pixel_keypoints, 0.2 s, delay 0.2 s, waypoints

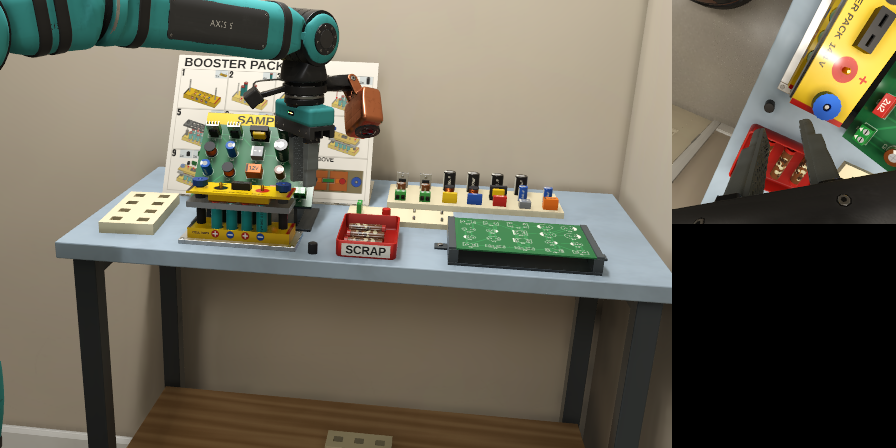R -54 -78 1286, -3 95 32, -55 -28 79, 30. Camera 1312, 3 -95 -32

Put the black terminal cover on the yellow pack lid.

R474328496475443493470431499
